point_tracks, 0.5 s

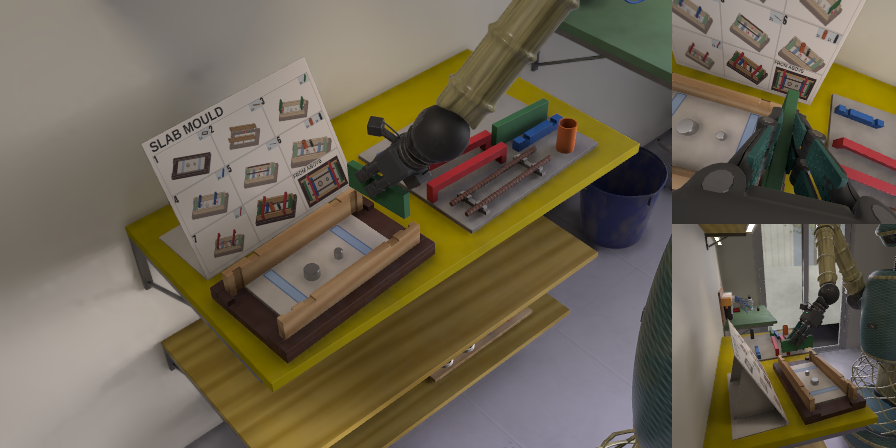R 66 -79 1557, -40 25 88, 73 -49 47, 14. Base. Camera 1141, -7 -73 -68
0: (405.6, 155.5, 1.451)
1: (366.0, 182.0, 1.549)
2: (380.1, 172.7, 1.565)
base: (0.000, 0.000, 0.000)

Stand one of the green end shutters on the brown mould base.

0: (406.0, 165.0, 1.464)
1: (370.0, 189.0, 1.565)
2: (378.3, 183.4, 1.575)
